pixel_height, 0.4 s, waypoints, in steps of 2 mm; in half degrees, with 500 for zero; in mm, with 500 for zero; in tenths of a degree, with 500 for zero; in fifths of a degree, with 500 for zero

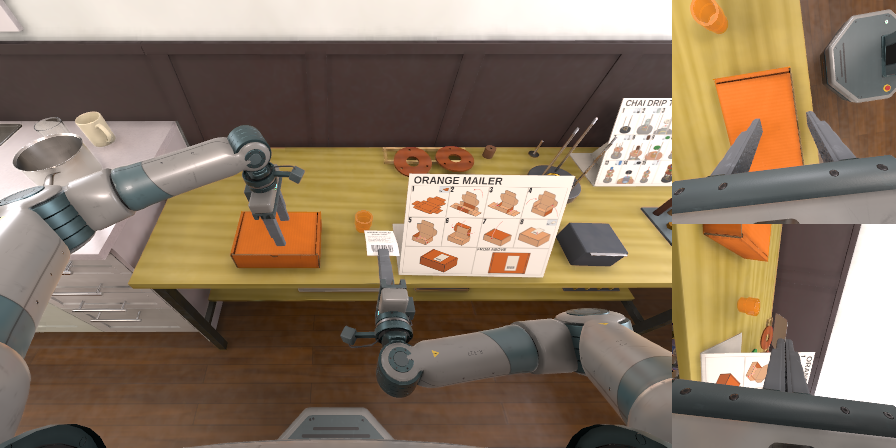R 111 594 368, 2 18 98, 0 -98 18, 0. L -141 622 468, 11 99 -1, -1 -1 -100, 72. Base. Head 0 52. Camera 1585, 0 79 61, 100 0 0

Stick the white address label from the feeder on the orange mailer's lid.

R335243490500499500499 L280197488501500512460 B500500500
